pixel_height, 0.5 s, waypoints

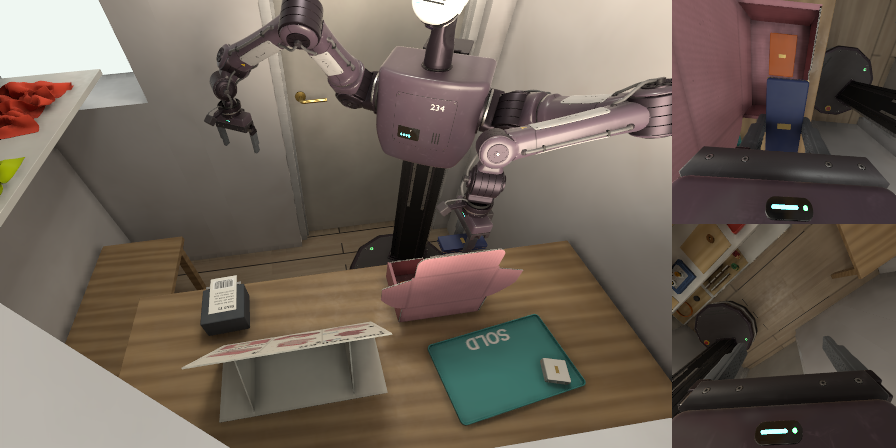R -344 688 960, 0 100 0, -92 0 40, 110. L 309 738 571, -1 100 -3, -14 3 99, 48. Base. Camera 946, -3 75 66, 100 4 0

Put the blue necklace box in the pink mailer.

R240144258500500500500 L458258124503501499490
